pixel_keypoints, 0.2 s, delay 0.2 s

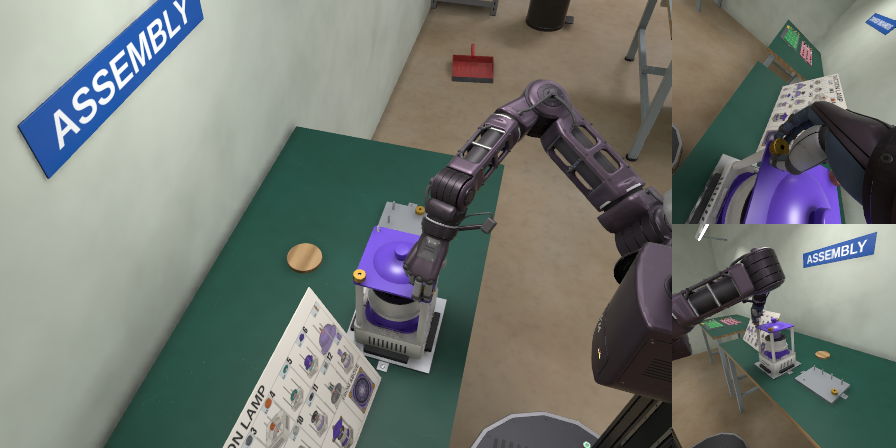R 172 124 1045, 4 66 75, -52 65 -56, 18, tips 11 23 105, 20 53 105, 5 54 105, -8 36 47, -18 35 42. Base. Camera 1124, -3 -67 -74

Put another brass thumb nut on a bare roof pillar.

R596538499595597491585601507t504515495i499496499m500493497r500500500l500500500 B500500500
